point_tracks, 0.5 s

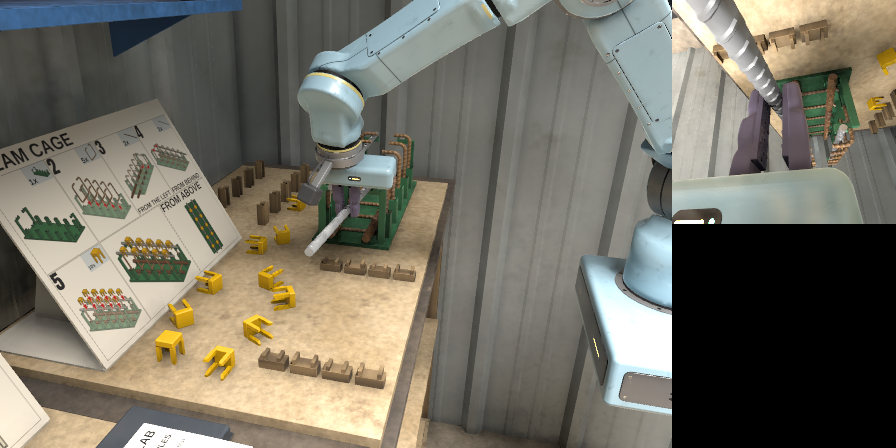R 12 -26 855, 7 78 62, -97 -11 24, 11. Base. Camera 468, 0 -92 -39
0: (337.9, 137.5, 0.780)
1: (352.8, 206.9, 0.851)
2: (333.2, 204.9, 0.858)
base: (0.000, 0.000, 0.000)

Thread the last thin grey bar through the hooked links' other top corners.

0: (353.4, 127.9, 0.867)
1: (362.6, 191.3, 0.939)
2: (351.1, 190.2, 0.944)
